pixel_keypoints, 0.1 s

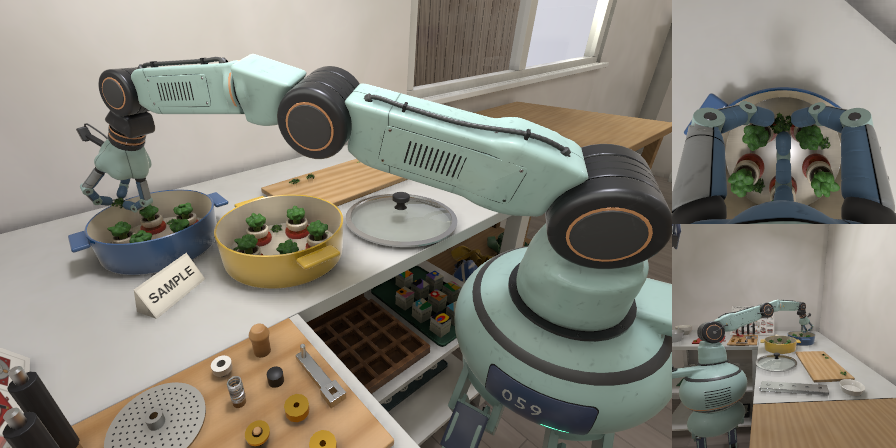R -449 -44 754, -42 72 55, 67 -16 72, 23, tips 0 -20 132, 16 9 132, -17 9 132. Base. Camera 395, -4 -87 -48

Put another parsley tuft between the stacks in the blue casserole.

R293417517281488523295485508t500503498i498499499m504496497 B500500500
